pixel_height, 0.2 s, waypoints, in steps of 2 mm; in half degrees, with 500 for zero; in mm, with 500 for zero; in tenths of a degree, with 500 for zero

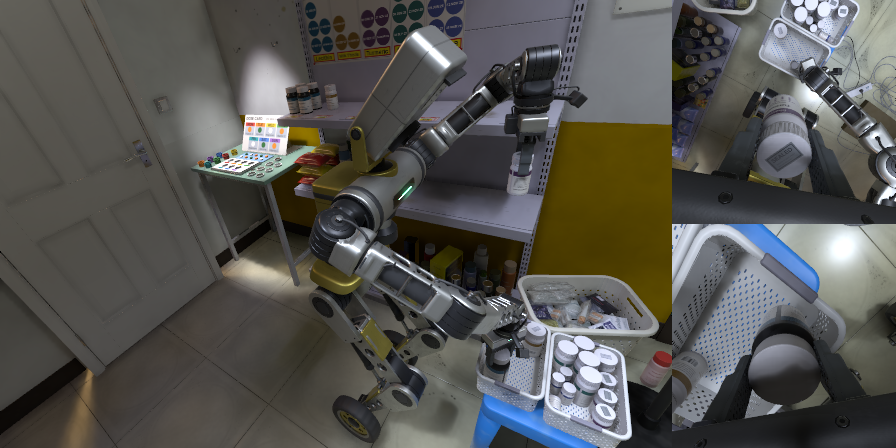R 353 905 581, 0 100 0, -95 0 -31, 57. L 377 336 680, 0 100 0, -31 0 -95, 43. Base. Camera 1448, -8 53 84, 99 15 0

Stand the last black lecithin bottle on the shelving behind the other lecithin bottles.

R501342303500500500491 L521164556500531500490
